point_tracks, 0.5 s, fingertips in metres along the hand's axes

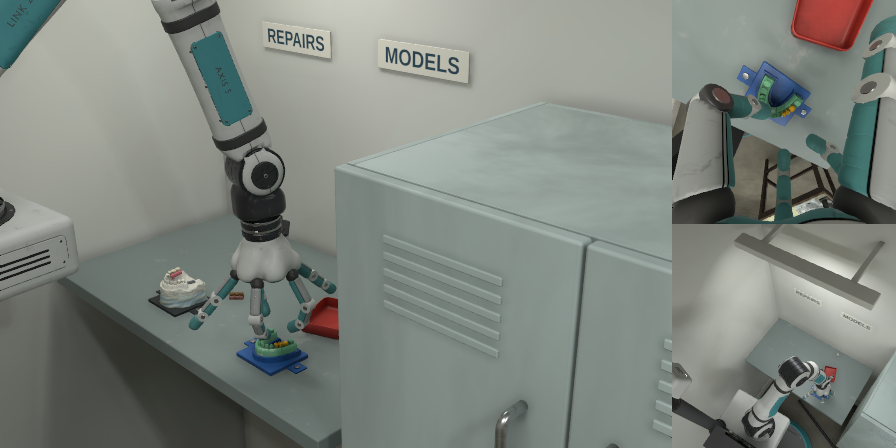R -97 153 1294, 7 92 38, 39 32 -86, 57, tips 0 -37 138, 113 -36 129, 21 30 138, -22 29 138, -112 -36 130. Base. Camera 695, -2 -93 -37
0: (263.6, 251.3, 1.249)
1: (263.9, 311.8, 1.328)
2: (280.4, 332.9, 1.261)
3 thumb: (0.000, -0.037, 0.138)
4 index: (0.113, -0.036, 0.129)
5 middle: (0.021, 0.030, 0.138)
6 ring: (-0.022, 0.029, 0.138)
7 little: (-0.112, -0.036, 0.130)
base: (0.000, 0.000, 0.000)

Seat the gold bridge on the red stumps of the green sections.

0: (260.2, 226.3, 1.233)
1: (260.3, 289.1, 1.311)
2: (276.9, 309.4, 1.245)
3 thumb: (0.000, -0.036, 0.138)
7 little: (-0.113, -0.036, 0.130)
